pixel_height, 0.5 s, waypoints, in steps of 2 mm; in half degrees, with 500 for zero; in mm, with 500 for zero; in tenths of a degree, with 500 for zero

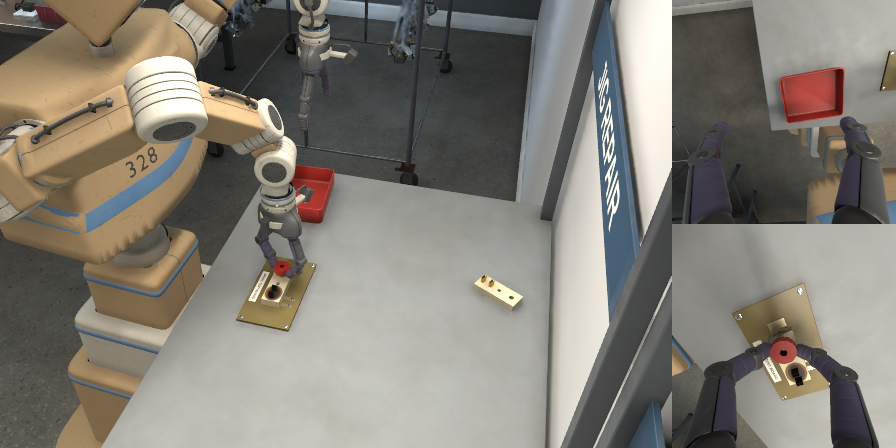R -99 839 888, -1 100 -1, 77 0 -63, 24, tips 0 -21 146, 0 20 146. L -41 682 1205, 0 100 0, -31 0 -95, 126, tips 0 75 146, 0 -74 147. Base. Camera 1699, 0 64 77, 100 0 0

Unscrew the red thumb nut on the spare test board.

R281266430501481500509t500496500i500505500 B500500500
